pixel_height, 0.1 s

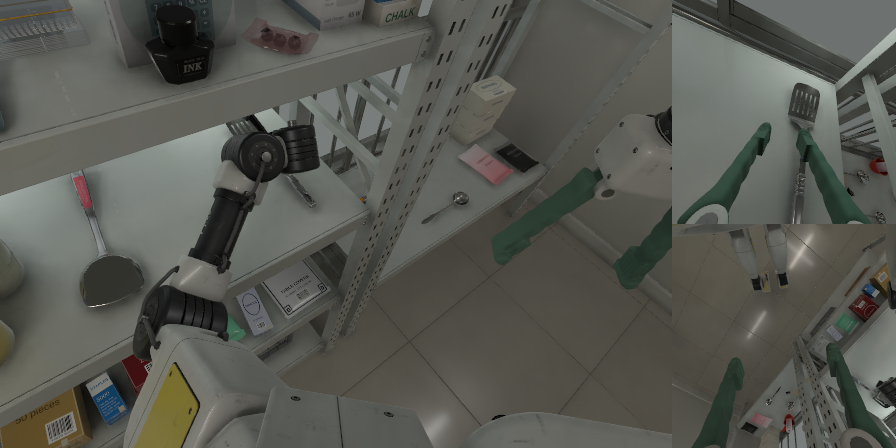R 292 310 222, 0 100 0, -99 0 12, 124. L -90 622 669, -38 66 65, 73 -23 65, 40. Camera 699, 12 78 61, 99 -15 0

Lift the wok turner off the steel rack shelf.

R564258390500500500500 L227154074515502488500
